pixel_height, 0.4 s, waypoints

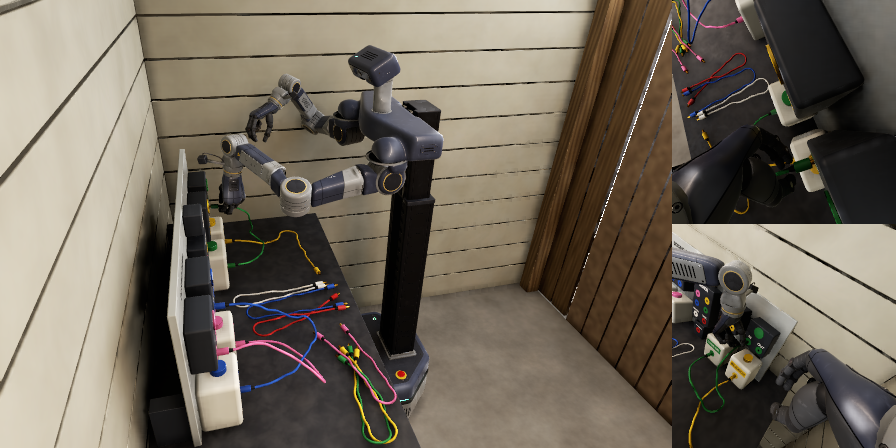R -273 629 1697, -9 96 -26, -84 -22 -49, 24, tips 15 28 124, 23 66 125, 7 67 125, -10 40 66, -21 39 60. L -378 781 1448, -41 76 50, -29 -63 71, 14, tips 15 -33 123, 23 -62 125, 6 -62 125, -10 -40 65, -22 -39 59. Base. Camera 1014, 1 51 86, 100 -2 0

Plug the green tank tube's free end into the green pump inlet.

R259137385500500500501t500500500i500500500m500500500r500500499l500500500 L222204231500499502487t501487497i500507498m500507498r500500498l501500498 B500500500
